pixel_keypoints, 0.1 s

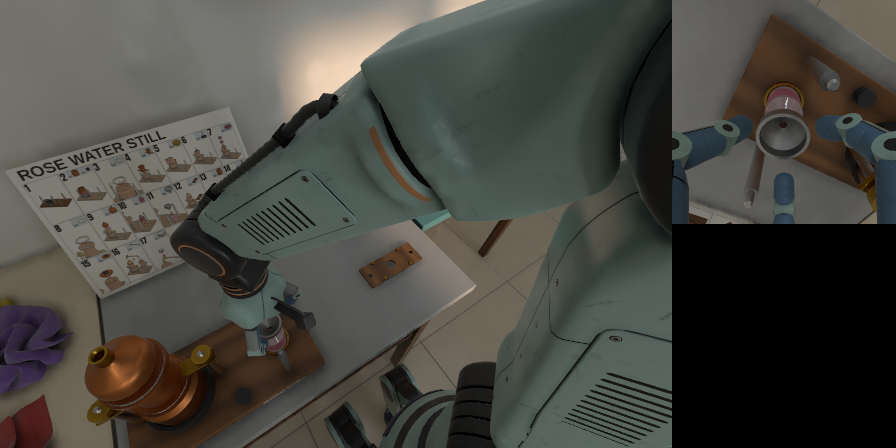R -120 163 504, -2 61 79, -85 40 -33, 57, tips 0 -36 146, 31 18 146, -32 18 147. Base. Camera 627, 0 -63 -78

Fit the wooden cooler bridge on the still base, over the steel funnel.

R411586465449618474403654469t500500500i501500500m500500500 B500500500
